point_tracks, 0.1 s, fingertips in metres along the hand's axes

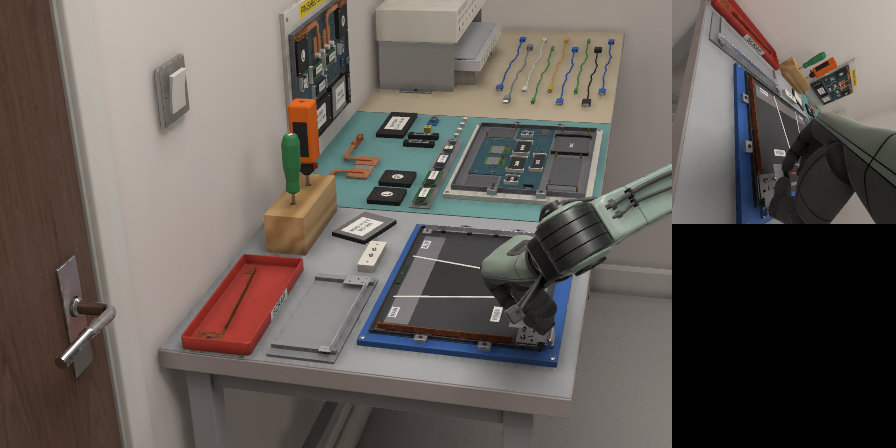R 261 130 1410, 31 68 66, -55 -44 71, 2, tips 22 40 128, 24 70 130, 8 52 88, -13 49 78. Base. Camera 753, -5 -91 -42
0: (507.5, 259.7, 1.331)
1: (530.1, 321.3, 1.402)
2: (519.1, 313.0, 1.418)
3 thumb: (0.022, 0.040, 0.128)
4 index: (0.024, 0.070, 0.130)
5 middle: (0.008, 0.052, 0.088)
6 ring: (-0.013, 0.049, 0.078)
base: (0.000, 0.000, 0.000)

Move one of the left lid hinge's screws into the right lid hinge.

0: (507.0, 268.4, 1.337)
1: (529.5, 329.4, 1.408)
2: (519.1, 321.5, 1.423)
3 thumb: (0.022, 0.040, 0.129)
4 index: (0.024, 0.072, 0.131)
5 middle: (0.008, 0.052, 0.090)
6 ring: (-0.013, 0.048, 0.080)
